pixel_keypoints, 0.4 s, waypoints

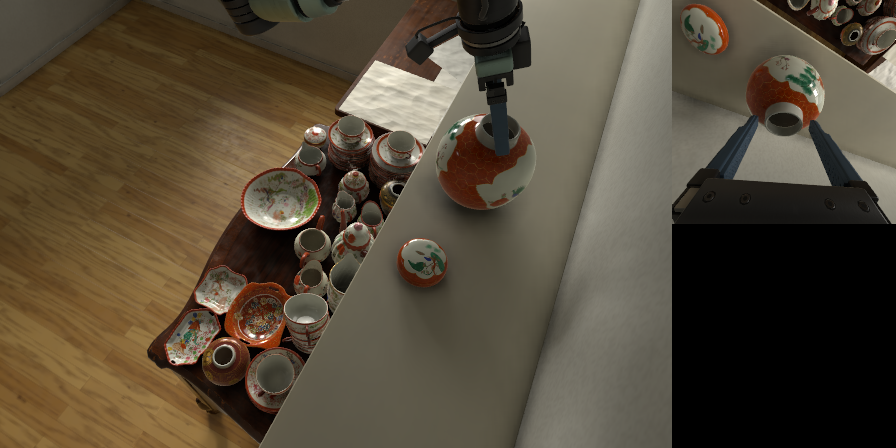R 224 -138 636, 34 54 77, 10 -84 54, 75. Camera 1191, 4 -54 -84

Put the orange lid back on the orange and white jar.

R631224413648385419643301429
